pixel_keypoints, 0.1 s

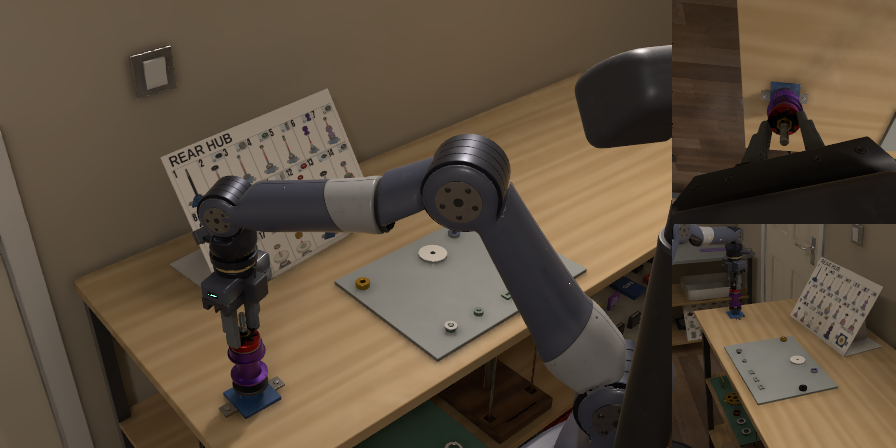R -143 164 1223, 3 84 54, 51 -48 72, 39. Base. Camera 938, -4 -84 -54

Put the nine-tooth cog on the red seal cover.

R399563500393676497420637503 B500500500
